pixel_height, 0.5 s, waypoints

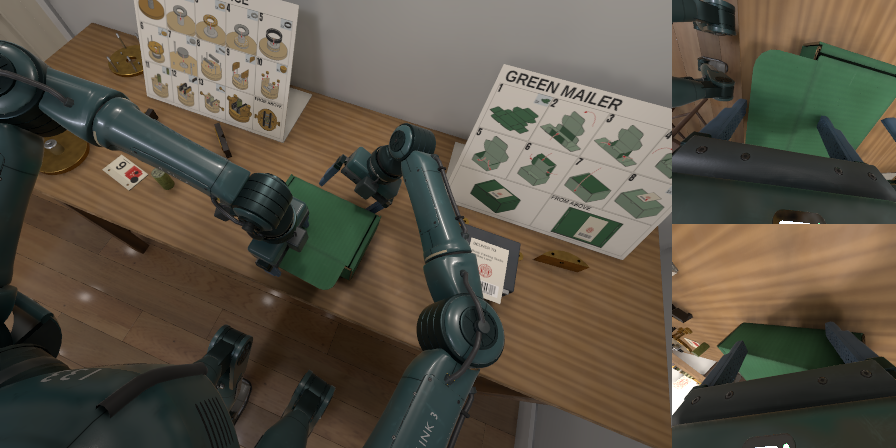R 39 593 351, -49 87 2, 79 45 -40, 110. L -74 563 219, 5 99 9, 45 -11 88, 99. Base. Camera 648, 3 90 43, 100 -3 0

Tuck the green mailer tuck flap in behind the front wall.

R343200053500500500500 L292242084501499500501 B500500500
